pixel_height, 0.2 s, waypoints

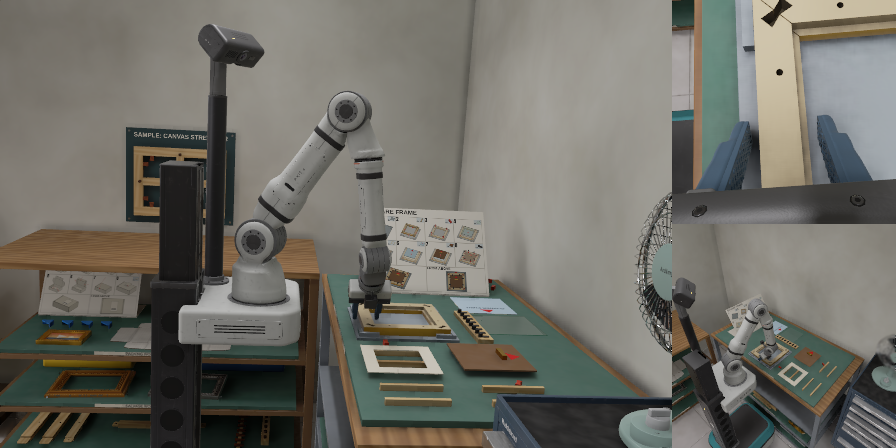R 110 522 1689, -3 83 56, 100 -1 7, 50. Base. Camera 567, 1 16 99, 100 -5 0

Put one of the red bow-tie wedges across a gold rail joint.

R367305072499497499488 B500500500
